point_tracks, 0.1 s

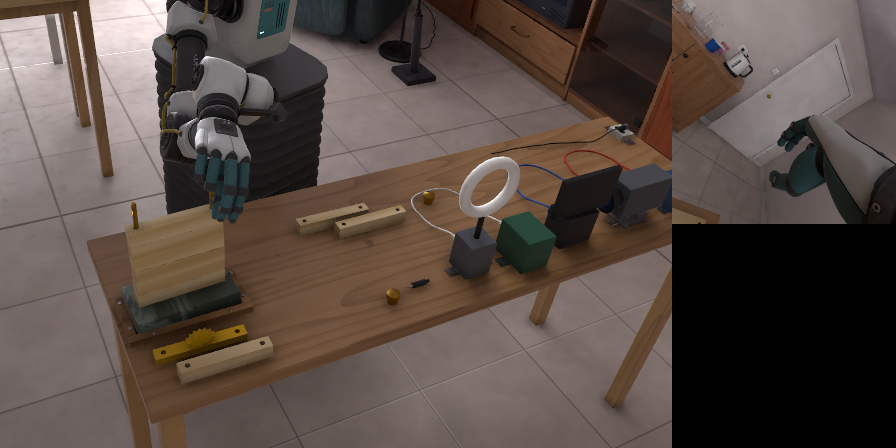R -166 -19 1052, -18 98 1, 41 8 -91, 38, tips 15 21 124, 24 74 125, 6 74 125, -10 40 66, -21 39 60. Base. Camera 968, 8 -77 -63
0: (235.9, 129.1, 1.050)
1: (216.3, 208.8, 1.078)
2: (226.8, 211.5, 1.025)
3: (0.015, 0.021, 0.124)
4: (0.024, 0.074, 0.125)
5: (0.006, 0.074, 0.125)
6: (-0.010, 0.040, 0.066)
7: (-0.021, 0.039, 0.060)
base: (0.000, 0.000, 0.000)

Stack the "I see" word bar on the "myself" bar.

0: (235.2, 129.3, 1.050)
1: (215.7, 209.1, 1.078)
2: (226.0, 211.8, 1.025)
3: (0.015, 0.020, 0.125)
5: (0.006, 0.073, 0.125)
6: (-0.011, 0.040, 0.066)
base: (0.033, 0.002, -0.020)
